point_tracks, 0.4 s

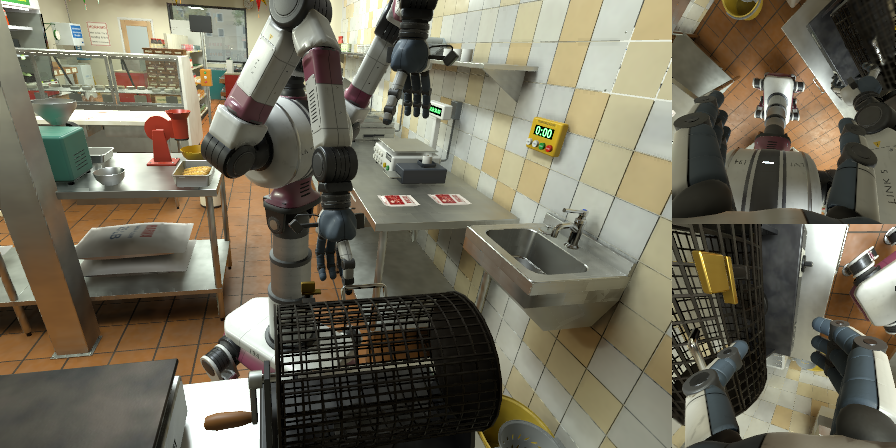R 6 111 753, 4 98 19, -31 -17 94, 75, tips 0 -53 145, 23 40 147, 0 40 147, -23 40 147. L 150 -245 803, -5 90 43, -57 33 -75, 126, tips 0 76 145, 23 -74 147, 0 -74 147, -23 -74 147. Camera 1541, 5 -90 -43
0: (335.8, 219.8, 0.731)
1: (345.6, 283.9, 0.709)
2: (331.0, 270.0, 0.798)
3: (0.000, -0.053, 0.145)
4: (0.023, 0.040, 0.147)
5: (0.000, 0.040, 0.147)
6: (-0.023, 0.040, 0.147)
10: (410.2, 52.8, 0.752)
11: (387.7, 116.0, 0.748)
12: (415.9, 109.3, 0.858)
13: (0.000, 0.076, 0.145)
14: (0.023, -0.074, 0.147)
15: (0.000, -0.074, 0.147)
16: (-0.023, -0.074, 0.147)

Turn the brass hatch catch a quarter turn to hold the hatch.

0: (336.0, 209.6, 0.717)
1: (342.1, 271.9, 0.718)
2: (332.7, 261.0, 0.778)
3: (0.000, -0.036, 0.145)
4: (0.023, 0.025, 0.147)
5: (0.000, 0.025, 0.147)
6: (-0.023, 0.025, 0.147)
10: (410.2, 52.7, 0.752)
11: (387.6, 115.9, 0.748)
12: (415.8, 109.3, 0.859)
